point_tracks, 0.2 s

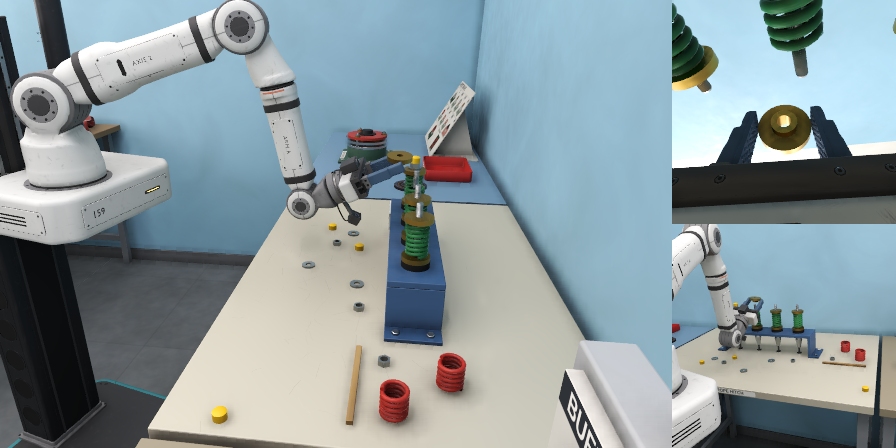R 128 -125 1003, 88 -32 -35, 16 -49 86, 51. Base. Camera 507, 1 -92 -38
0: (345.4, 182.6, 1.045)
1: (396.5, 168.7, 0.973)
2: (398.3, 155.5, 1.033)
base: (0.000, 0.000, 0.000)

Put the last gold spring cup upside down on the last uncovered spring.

0: (346.4, 183.1, 1.056)
1: (397.5, 163.6, 0.997)
2: (397.7, 156.6, 1.048)
